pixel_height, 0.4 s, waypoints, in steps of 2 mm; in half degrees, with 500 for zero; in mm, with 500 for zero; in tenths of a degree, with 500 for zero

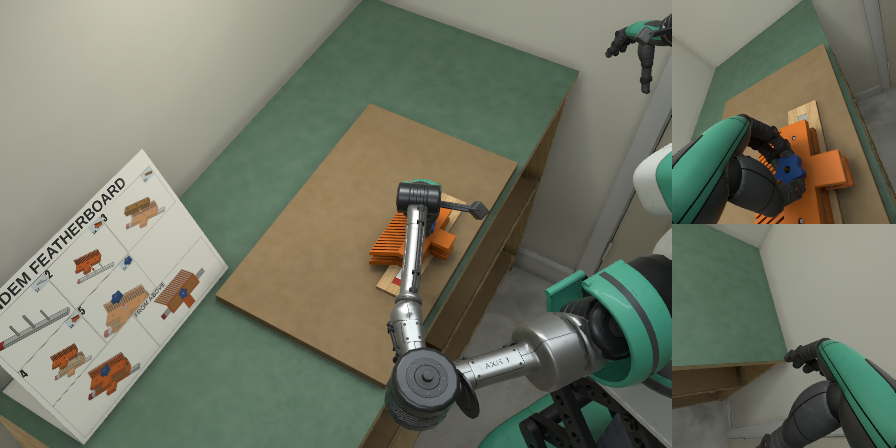R 586 1021 1181, 0 100 -1, -36 1 93, 96, tips 15 -12 123, 21 106 124, 4 106 125, -13 107 122, -28 104 102. L 168 1155 893, -1 100 0, -22 0 -98, 20, tips 21 -29 124, 24 -66 125, 5 -60 126, -10 -41 57, -21 -41 52. Base. Camera 2109, 0 79 61, 100 0 0

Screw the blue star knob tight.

R628068544500498500500 L424223477499523500485t488473490i497514496m501516492r499497498l500500500 B500500500
